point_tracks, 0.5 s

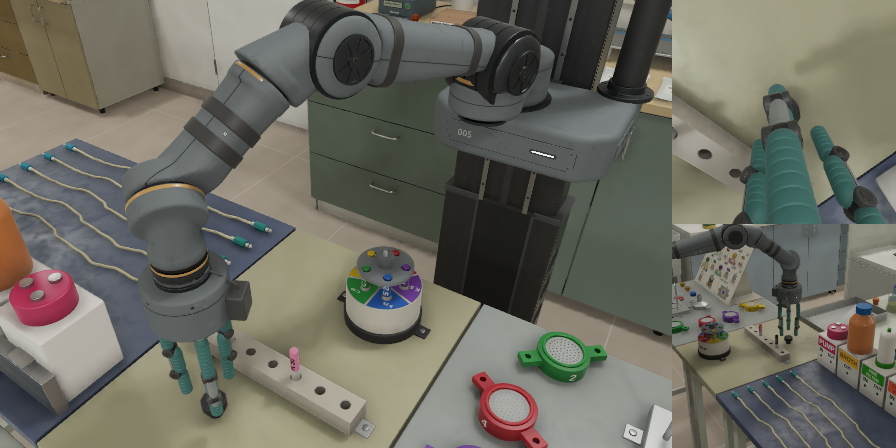R -169 217 724, 2 81 58, -59 48 -65, 52. Camera 657, -1 -81 -59
0: (193.8, 321.6, 0.654)
1: (228.1, 367.5, 0.747)
2: (188.4, 403.5, 0.700)

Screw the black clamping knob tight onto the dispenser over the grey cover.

0: (197.4, 337.3, 0.670)
1: (230.4, 380.5, 0.763)
2: (191.6, 416.4, 0.716)
